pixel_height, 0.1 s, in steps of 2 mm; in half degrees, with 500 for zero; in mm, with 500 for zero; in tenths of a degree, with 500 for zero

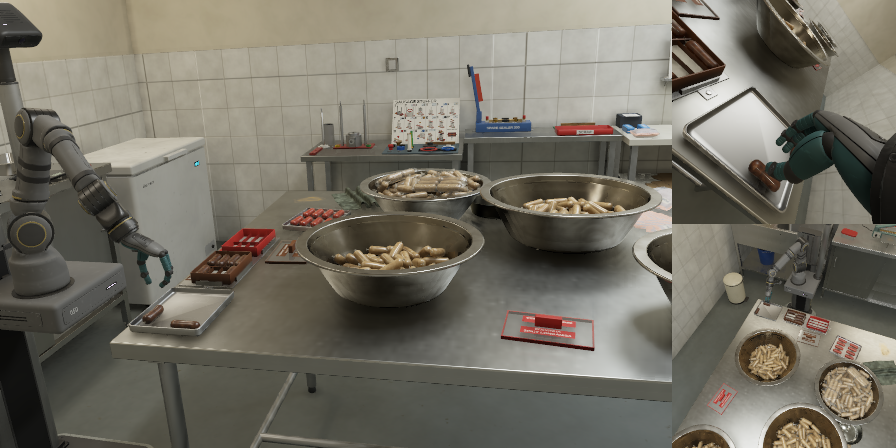R -426 489 1193, -3 100 1, 97 3 -24, 25, tips 13 21 104, 18 58 105, 3 58 106. Base. Camera 1433, -2 30 95, 100 6 0

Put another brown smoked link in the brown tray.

R150290465499501497499t500499500i500500500m500500500 B500500500
